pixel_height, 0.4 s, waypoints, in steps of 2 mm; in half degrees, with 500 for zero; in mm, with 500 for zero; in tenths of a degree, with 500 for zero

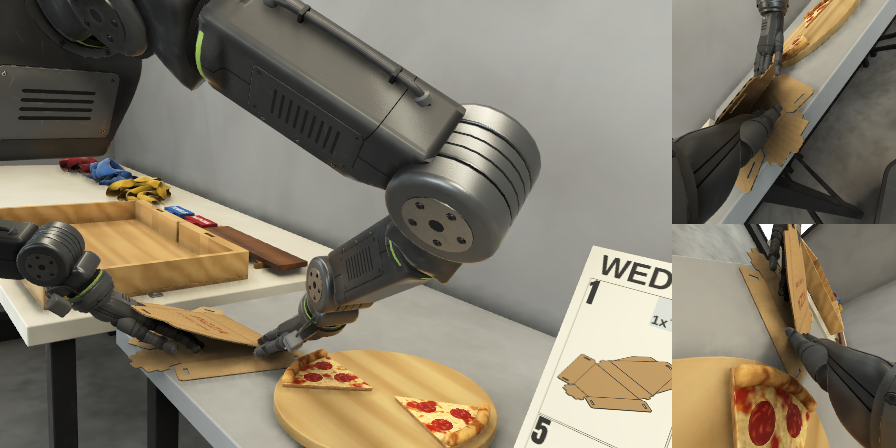R -20 393 786, 18 96 19, -67 -2 74, 26, tips 47 87 63, 20 123 78, 4 129 86, -15 122 82, -34 103 71. L -256 406 802, 6 100 2, -93 6 -36, 25, tips 46 -87 63, 23 -120 81, 4 -129 85, -15 -122 81, -34 -104 71. Base. Camera 1190, 1 21 98, 100 -7 0

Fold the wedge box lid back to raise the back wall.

R300378395499499499498t500500500i507496505m500499500r500500500l500500500 L135372387497500507485i500501501m501528521r500500500l500499499 B500500500
